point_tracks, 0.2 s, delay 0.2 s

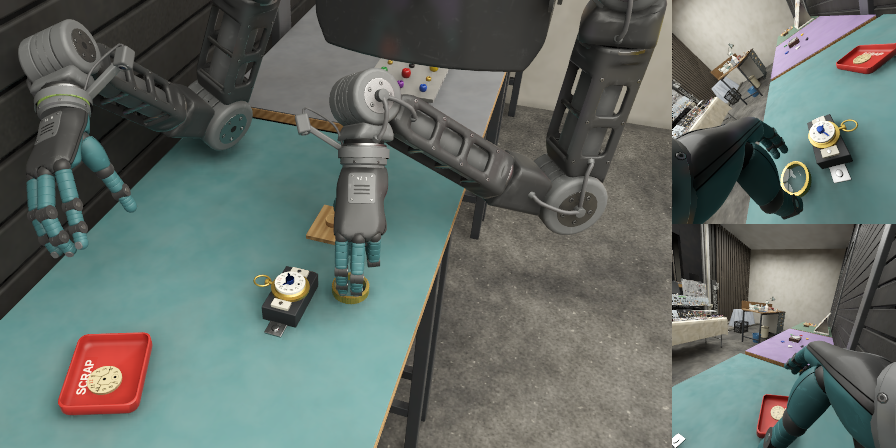R -271 -3 788, 41 87 26, -22 37 -90, 96, tips 15 -12 123, 21 106 124, 4 106 125, -13 107 122. L 19 57 907, 0 78 63, 3 -63 77, 63, tips 15 -8 124, 24 -86 125, 6 -86 125, -10 -40 66. Base. Camera 660, 0 -78 -63
0: (49.1, 126.2, 0.757)
1: (127.3, 202.9, 0.840)
2: (74.3, 239.6, 0.735)
3: (0.015, -0.012, 0.123)
4: (0.021, 0.106, 0.124)
5: (0.004, 0.106, 0.125)
6: (-0.013, 0.107, 0.122)
10: (350.1, 193.8, 0.832)
11: (349.6, 245.1, 0.940)
12: (348.5, 287.3, 0.875)
13: (0.015, -0.008, 0.124)
14: (0.024, -0.086, 0.125)
15: (0.006, -0.086, 0.125)
16: (-0.010, -0.040, 0.066)
base: (0.000, 0.000, 0.000)

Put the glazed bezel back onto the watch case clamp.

0: (49.1, 126.3, 0.757)
1: (127.4, 202.9, 0.840)
2: (74.4, 239.6, 0.735)
3: (0.016, -0.012, 0.123)
10: (350.3, 195.4, 0.832)
11: (349.8, 246.5, 0.940)
12: (348.9, 288.7, 0.876)
15: (0.006, -0.086, 0.126)
